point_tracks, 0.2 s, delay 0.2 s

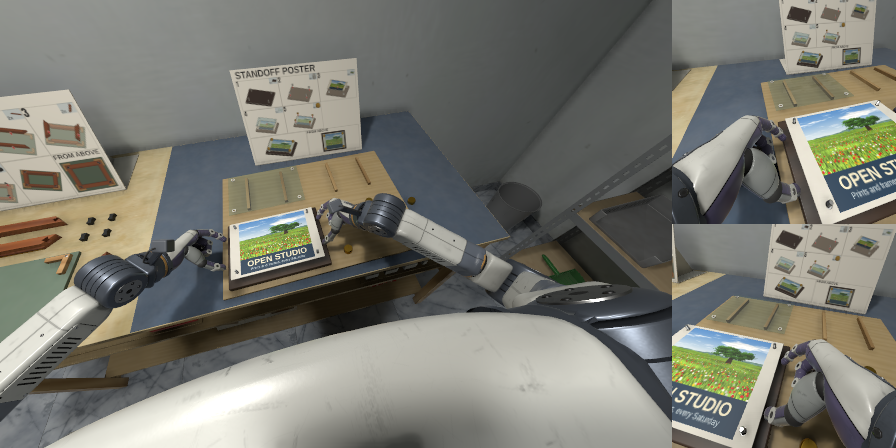R -35 10 632, -52 58 63, -20 -80 57, 42, tips 15 5 125, 21 88 126, 6 35 72, -9 35 64, -20 35 59. L -303 75 592, 53 34 78, 32 77 -55, 41, tips 11 -6 124, 20 -89 125, 5 -36 72, -9 -34 63, -20 -35 59. Base. Head -15 56. Camera 584, 0 -56 -83
0: (345.9, 199.2, 0.557)
1: (324.5, 235.8, 0.614)
2: (320.8, 218.1, 0.650)
3: (0.015, 0.005, 0.125)
4: (0.021, 0.088, 0.126)
5: (0.006, 0.035, 0.072)
6: (-0.009, 0.035, 0.064)
7: (-0.020, 0.035, 0.059)
10: (170.1, 238.8, 0.499)
11: (220.8, 261.5, 0.575)
12: (219.9, 242.1, 0.609)
13: (0.011, -0.006, 0.124)
14: (0.020, -0.089, 0.125)
15: (0.005, -0.036, 0.072)
16: (-0.009, -0.034, 0.063)
17: (-0.020, -0.035, 0.059)
base: (0.000, 0.000, 0.000)
head: (-0.262, 0.979)

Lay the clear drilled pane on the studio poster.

0: (345.5, 197.2, 0.557)
1: (324.1, 234.0, 0.614)
2: (320.5, 216.4, 0.650)
3: (0.016, 0.005, 0.125)
4: (0.021, 0.089, 0.125)
5: (0.006, 0.036, 0.071)
6: (-0.009, 0.035, 0.063)
7: (-0.020, 0.036, 0.059)
10: (169.3, 236.5, 0.498)
11: (220.1, 259.7, 0.574)
12: (219.3, 240.2, 0.609)
13: (0.014, -0.005, 0.124)
14: (0.020, -0.088, 0.125)
16: (-0.009, -0.034, 0.064)
